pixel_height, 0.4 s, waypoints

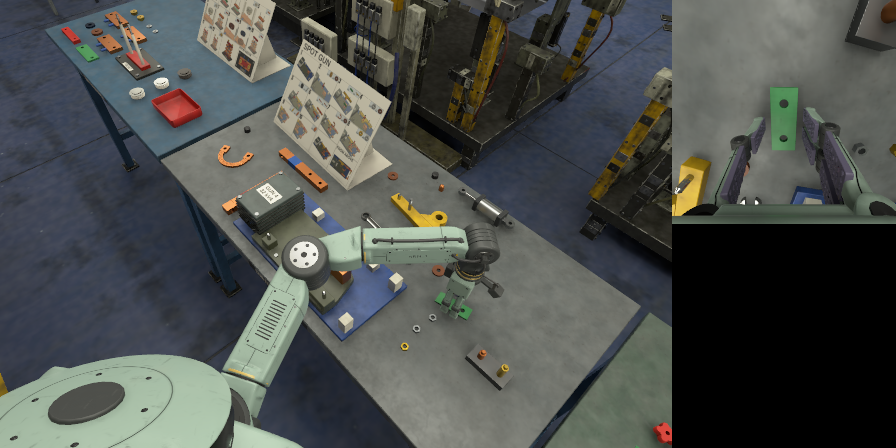R 300 979 525, 0 100 0, -59 0 -81, 48. Base. Camera 1005, 0 79 62, 100 0 0

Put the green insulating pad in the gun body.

R454301020500500500500 B500500500
